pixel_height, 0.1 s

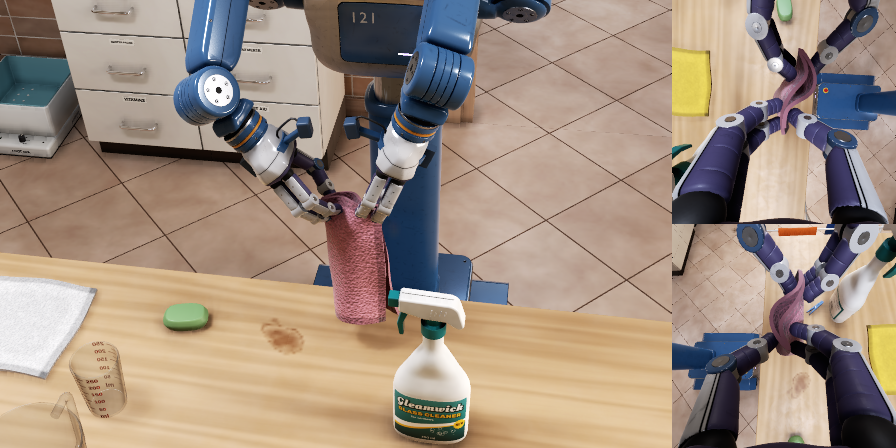R -50 858 1034, 66 74 -10, -14 0 -99, 11, tips 0 -15 145, 12 14 147, -12 13 147. L 10 842 1004, -37 93 6, 19 1 98, 2, tips 0 12 146, 12 -9 148, -12 -7 148. Camera 1113, -3 66 75, 100 5 0

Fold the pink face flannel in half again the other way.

R328202255500500500489t500505500i500495500m500495500 L370205272500500500498t500490496i500509496m500508497
